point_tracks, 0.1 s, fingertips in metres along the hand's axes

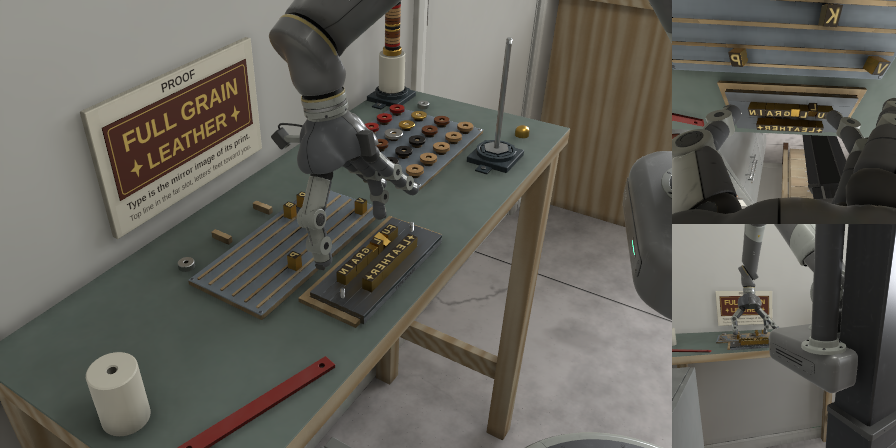R 23 6 979, 20 88 44, 58 -47 66, 120, tips 0 -72 176, 30 125 157, 0 71 178, -30 123 159. Base. Camera 631, -3 -82 -57
0: (334.3, 150.8, 0.926)
1: (321.9, 251.5, 0.932)
2: (377.0, 205.7, 1.025)
3 thumb: (0.000, -0.072, 0.176)
4 index: (0.030, 0.125, 0.157)
5 middle: (0.000, 0.071, 0.178)
6 ring: (-0.030, 0.123, 0.159)
base: (0.000, 0.000, 0.000)

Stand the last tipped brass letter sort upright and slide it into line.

0: (324.9, 152.5, 0.927)
1: (315.6, 253.7, 0.929)
2: (371.4, 208.1, 1.022)
3 thumb: (0.000, -0.072, 0.175)
6 ring: (-0.030, 0.125, 0.156)
